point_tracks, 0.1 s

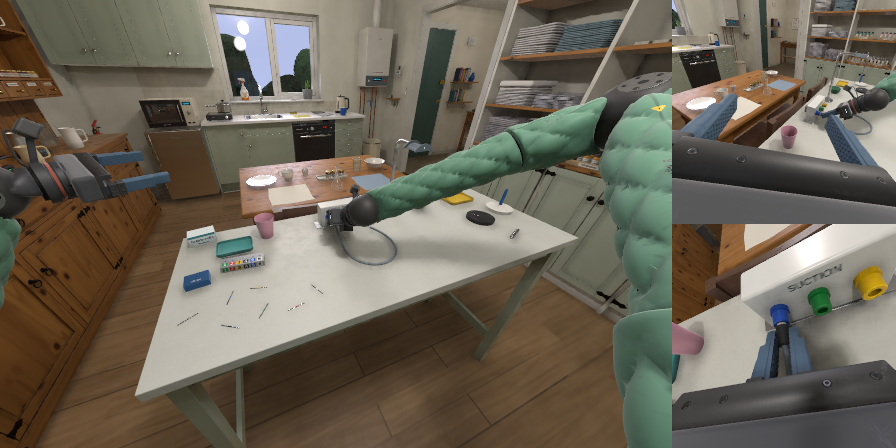R -10 -8 788, -42 14 90, 91 1 42, 14. L -403 -123 481, 58 -37 73, 79 48 -38, 110. Camera 463, 0 -84 -54
0: (348.2, 214.9, 0.680)
1: (327.6, 220.6, 0.781)
2: (336.5, 220.7, 0.795)
10: (66.4, 178.5, 0.394)
11: (162.4, 177.8, 0.456)
12: (133.8, 154.7, 0.506)

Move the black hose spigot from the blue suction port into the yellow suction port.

0: (350.6, 217.1, 0.667)
1: (331.2, 222.8, 0.770)
2: (336.4, 222.8, 0.779)
10: (66.0, 178.3, 0.392)
11: (162.3, 177.6, 0.455)
12: (133.6, 154.4, 0.504)
